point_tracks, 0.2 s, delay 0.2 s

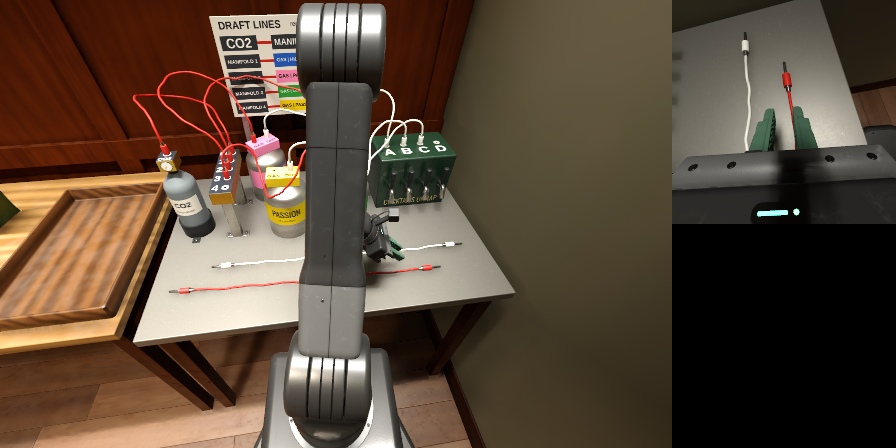R 169 76 786, 70 43 57, 5 77 -64, 20. Base. Head -2 45. Camera 697, 0 -71 -71
0: (369.6, 232.9, 0.717)
1: (396.0, 245.0, 0.798)
2: (398.8, 257.3, 0.773)
base: (0.000, 0.000, 0.000)
head: (-0.043, 0.786)

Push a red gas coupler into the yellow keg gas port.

0: (384.1, 243.9, 0.746)
1: (410.6, 253.2, 0.823)
2: (415.1, 264.7, 0.795)
